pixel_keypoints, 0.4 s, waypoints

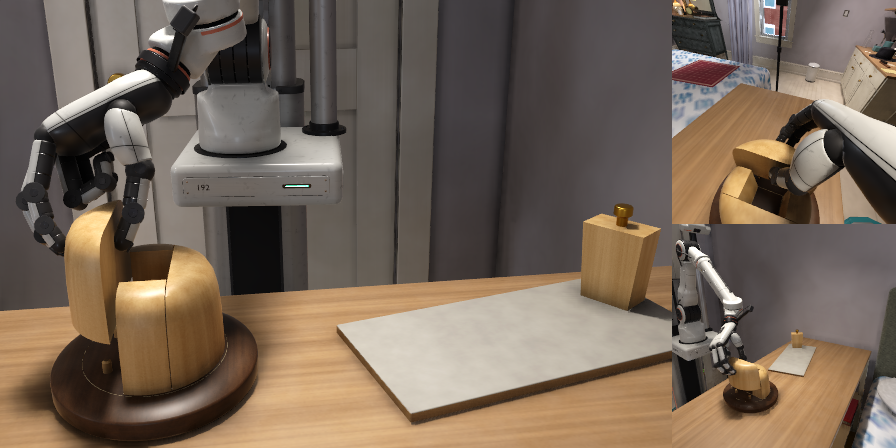R -266 13 797, 7 99 -14, -99 6 -11, 43, tips 21 33 177, 33 97 178, 9 97 178, -14 61 79, -31 59 72. Camera 449, -1 -94 -34

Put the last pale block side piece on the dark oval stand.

R257392513282549512237552514t502524494i499489497m500488495r499500500l501500501
